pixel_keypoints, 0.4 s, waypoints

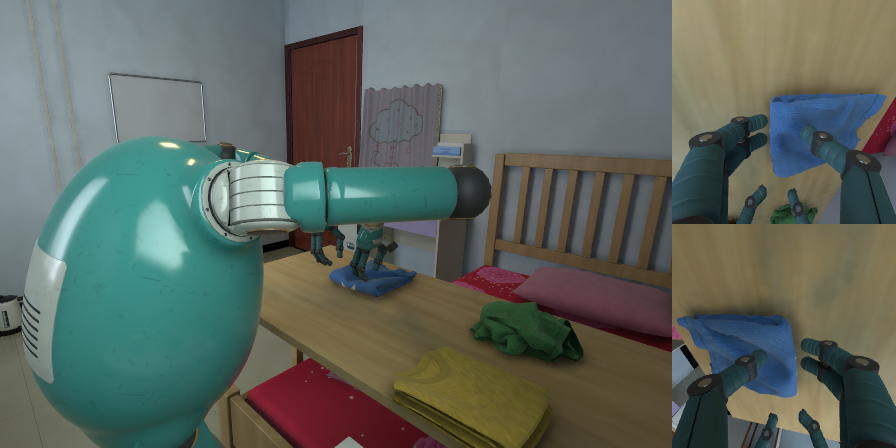R 92 128 1025, 0 85 52, -72 37 -59, 36, tips 0 -27 146, 12 26 146, -12 26 147. L -9 100 1130, 29 93 24, 69 -38 62, 36, tips 0 27 145, 12 -26 146, -12 -26 147. Base. Camera 1273, 1 -97 -24

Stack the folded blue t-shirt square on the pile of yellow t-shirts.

R529519510537562516522580514t500500500i500500500m500500500 L485503489506547497492564493t500500500i500500500m500500500 B500500500
